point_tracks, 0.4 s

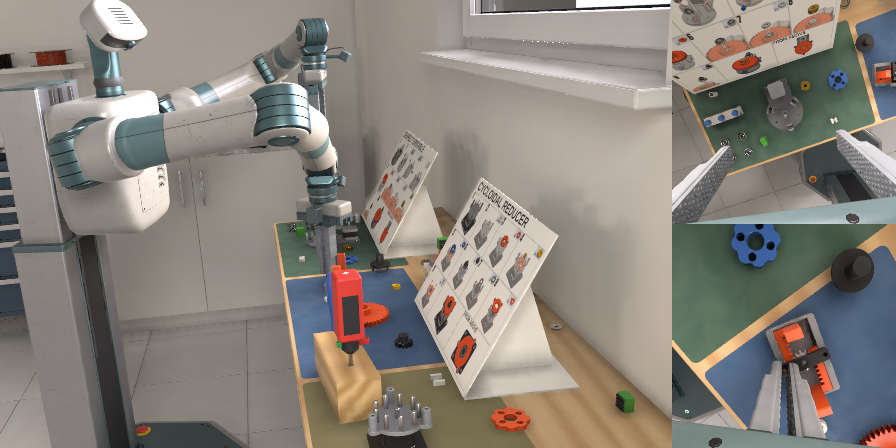R -19 105 1701, 7 96 27, 80 11 -59, 8. L -44 -246 1937, 7 96 27, -8 28 -96, 128. Base. Camera 606, -6 -96 -28
0: (323.4, 218.8, 1.669)
1: (322.3, 266.9, 1.709)
2: (331.7, 268.7, 1.693)
10: (315.2, 85.7, 1.905)
11: (315.6, 135.5, 1.866)
12: (321.2, 126.9, 2.008)
base: (0.000, 0.000, 0.000)

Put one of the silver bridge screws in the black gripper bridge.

0: (323.4, 219.5, 1.669)
1: (319.8, 267.0, 1.716)
2: (334.4, 269.8, 1.690)
10: (315.3, 85.7, 1.904)
11: (315.6, 135.4, 1.866)
12: (321.2, 126.9, 2.008)
